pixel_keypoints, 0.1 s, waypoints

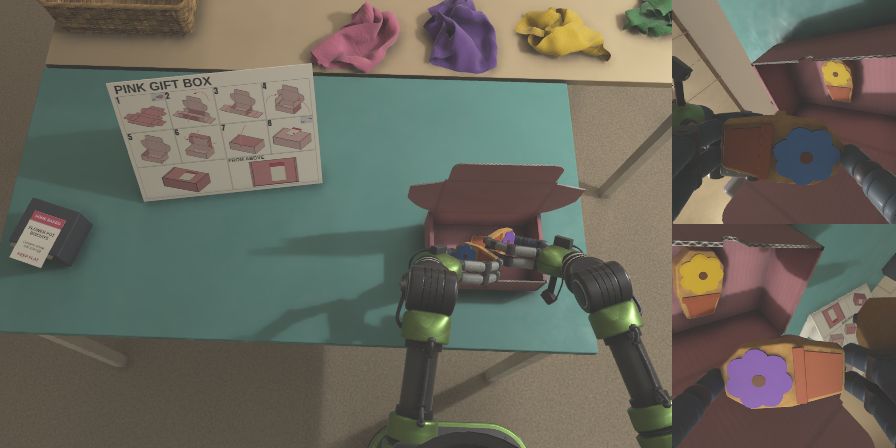R 335 40 1207, -70 -25 67, -71 13 -69, 86, tips 0 -52 145, 12 51 147, -12 51 146. L 259 70 1159, 71 -8 70, -69 -26 67, 86, tips 0 50 145, 12 -52 147, -12 -53 147. Base. Camera 1309, 0 -36 -93

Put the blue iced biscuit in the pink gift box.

R713526508676519513659569540t500508500i500493500m500493500 L616523530620517531644571558t500491501i500508501m500506501 B500500500
